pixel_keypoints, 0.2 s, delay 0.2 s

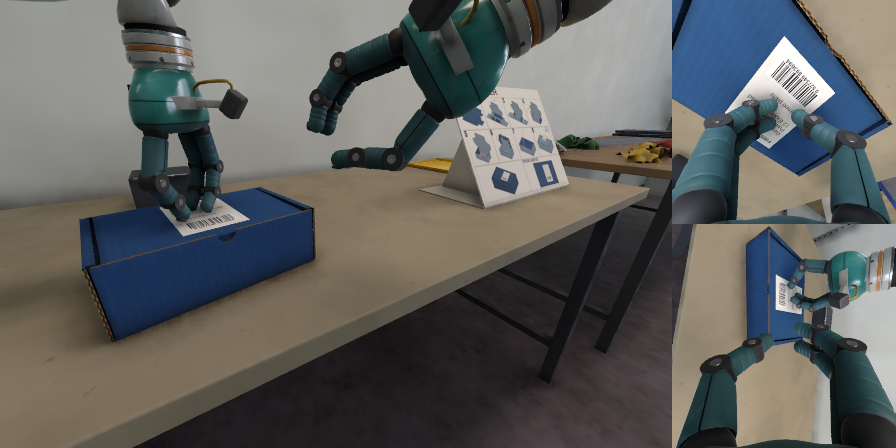R 0 -84 270, -78 41 48, -43 -90 7, 22, tips 0 -20 145, 12 19 147, -12 19 147. L -181 -24 342, -3 92 40, -15 39 -91, 15, tips 0 17 144, 12 -15 146, -12 -16 146. Base. Head 0 22. Camera 980, 0 -93 -37

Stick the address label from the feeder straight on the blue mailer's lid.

R618243505508403503489341505t500500500i500500500m500500500 L327317571336473558356459563t500501501i500498500m500499501 B500500500
